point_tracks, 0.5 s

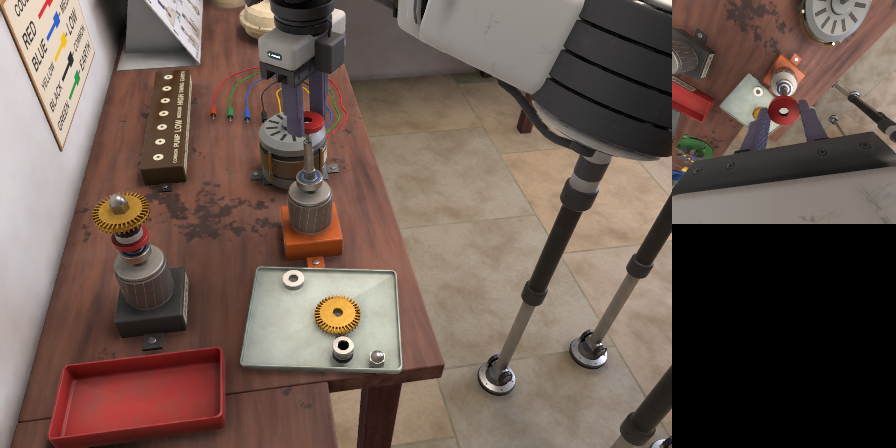R -36 -136 694, 0 72 69, 52 -59 62, 41. Camera 609, 1 -72 -70
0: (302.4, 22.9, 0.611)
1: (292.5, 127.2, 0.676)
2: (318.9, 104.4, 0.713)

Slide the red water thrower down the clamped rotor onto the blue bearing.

0: (302.7, 32.5, 0.619)
1: (295.1, 132.6, 0.687)
2: (317.0, 113.4, 0.718)
